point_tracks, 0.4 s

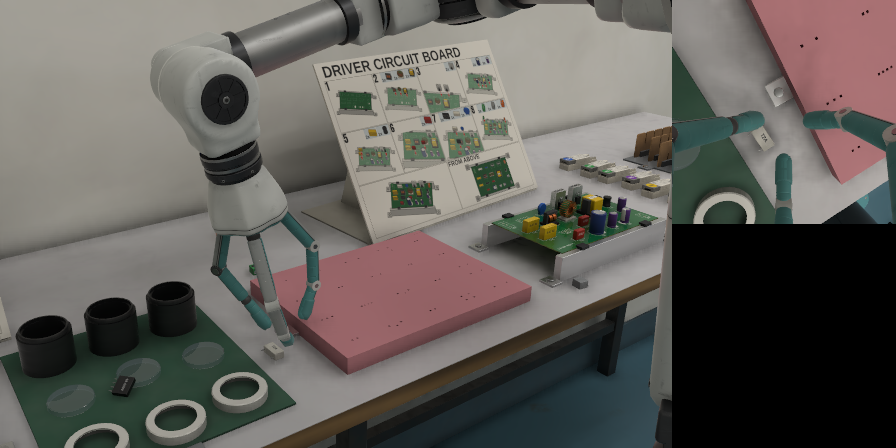R -60 115 825, 21 83 51, 91 2 -41, 39, tips 0 -26 200, 22 13 200, -22 13 200. Base. Camera 457, 0 -92 -38
0: (256.4, 236.9, 0.764)
1: (262.1, 319.2, 0.837)
2: (306.3, 323.2, 0.813)
3: (0.000, -0.026, 0.200)
4: (0.022, 0.013, 0.200)
5: (-0.022, 0.013, 0.200)
base: (0.000, 0.000, 0.000)

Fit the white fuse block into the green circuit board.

0: (252.4, 243.5, 0.762)
1: (258.4, 325.0, 0.836)
2: (302.6, 329.5, 0.812)
